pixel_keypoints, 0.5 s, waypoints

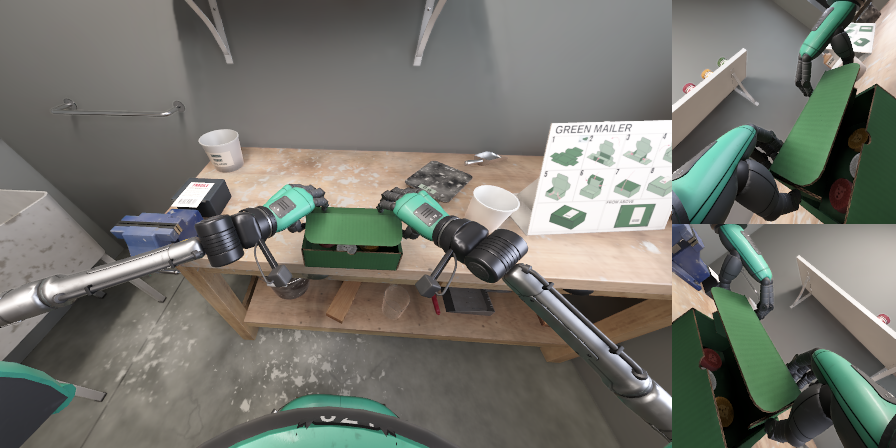R 129 -9 513, -13 10 99, -61 -79 0, 54, tips 15 12 124, 21 81 125, 4 82 125, -12 82 122, -27 84 109. L -54 -18 519, 20 13 97, -66 75 4, 45, tips 15 -17 124, 21 -79 126, 4 -76 125, -13 -73 122, -27 -75 110. Base. Head 4 43. Camera 501, 0 -69 -72

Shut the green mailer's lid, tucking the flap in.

R580481501564510500546476501t500500500i501499501m500499500r500500500l500500500 L444432429456495421476454451t500505500i500498500m500495500r500491500l500491500 B500501500
